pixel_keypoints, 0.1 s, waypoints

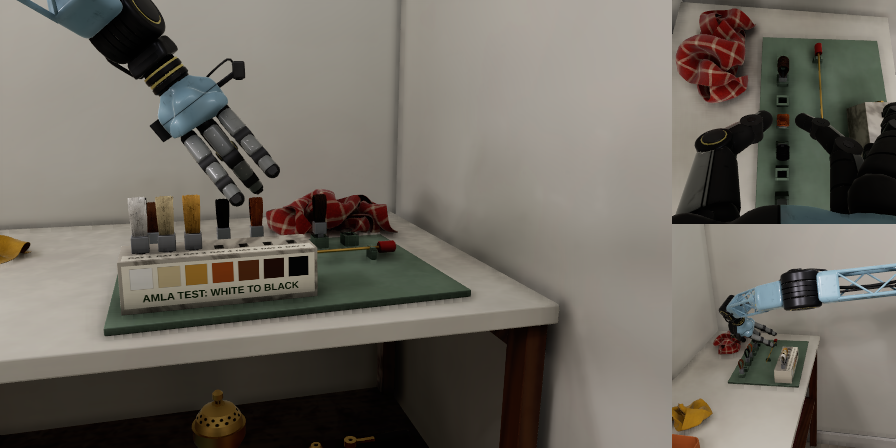R -135 -71 871, 58 75 32, 26 21 -94, 30, tips 0 -28 176, 30 124 157, 0 26 178, -30 124 157. Camera 246, 0 -98 -22

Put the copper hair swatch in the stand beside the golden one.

R364345502411435504416442499t500500500i500499501m500501500r500500500
